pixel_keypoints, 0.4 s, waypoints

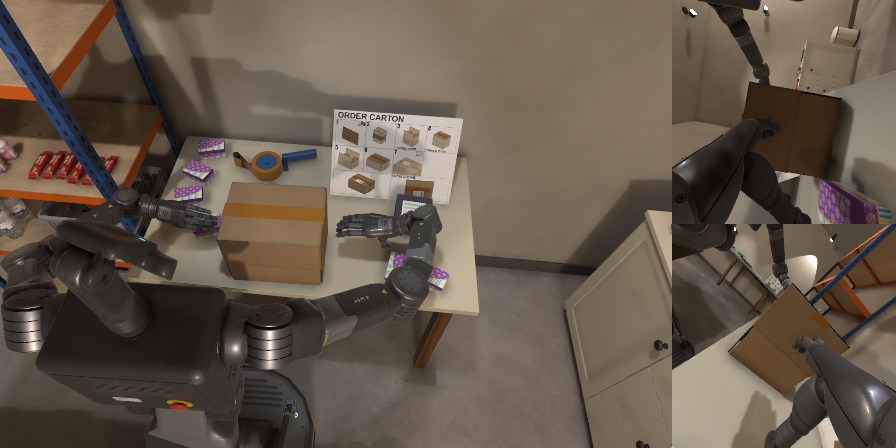R 78 56 1348, -41 41 82, -91 -27 -32, 96, tips 15 -36 106, 21 130 107, 4 131 108, -12 131 104, -30 124 85. L -415 -9 1382, 68 6 73, -70 -26 67, 96, tips 15 23 117, 21 -116 118, 4 -117 119, -12 -117 115, -28 -114 95. Base. Camera 2047, 0 -57 -82

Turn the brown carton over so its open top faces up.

R534507511t500500500i500500500m500500500r500500500l500502499 L341495510368493509386507509t499500500i500500499r500500500l500500500
